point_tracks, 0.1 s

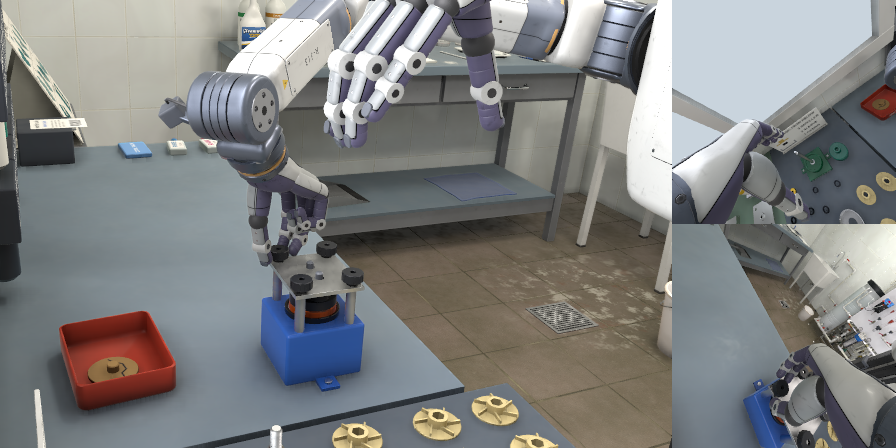R -71 30 875, -7 92 38, 53 -29 79, 29, tips 15 24 124, 24 69 125, 6 69 125, -10 40 66, -21 39 60. L 57 -72 485, -6 92 38, 92 -10 39, 96, tips 15 12 123, 21 -106 124, 4 -106 125, -13 -107 122, -28 -104 102. Base. Camera 505, 6 -92 -38
0: (280.3, 153.4, 0.830)
1: (264.4, 253.9, 0.856)
2: (288.6, 241.2, 0.895)
3: (0.015, 0.024, 0.124)
4: (0.024, 0.069, 0.125)
5: (0.006, 0.069, 0.125)
6: (-0.010, 0.040, 0.066)
7: (-0.021, 0.039, 0.060)
10: (439.5, -74.6, 0.439)
11: (489.7, 113.3, 0.507)
12: (340.4, 120.1, 0.462)
13: (0.015, 0.012, 0.123)
14: (0.021, -0.106, 0.124)
15: (0.004, -0.106, 0.125)
16: (-0.013, -0.107, 0.122)
17: (-0.028, -0.104, 0.102)
base: (0.000, 0.000, 0.000)

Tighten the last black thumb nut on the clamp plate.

0: (280.7, 153.4, 0.831)
1: (274.4, 255.8, 0.853)
2: (279.2, 239.2, 0.899)
4: (0.023, 0.069, 0.126)
5: (0.006, 0.069, 0.126)
10: (439.8, -74.1, 0.439)
11: (489.8, 113.7, 0.507)
12: (340.6, 120.5, 0.462)
